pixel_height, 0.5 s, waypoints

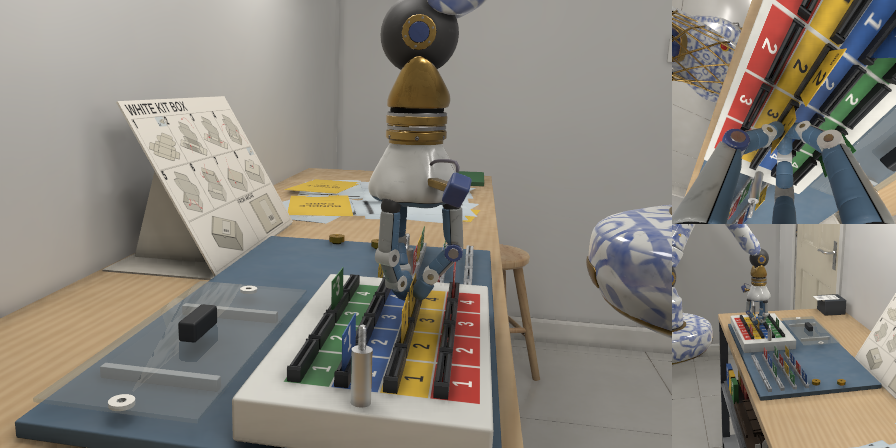R 81 206 648, 1 100 0, -98 1 21, 0, tips 0 -9 147, 7 5 146, -6 5 146. Base. Camera 298, 0 21 98, 100 -2 0

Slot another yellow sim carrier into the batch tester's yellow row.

R410284093500500500522t500486499i512506500m487507500 B500500500
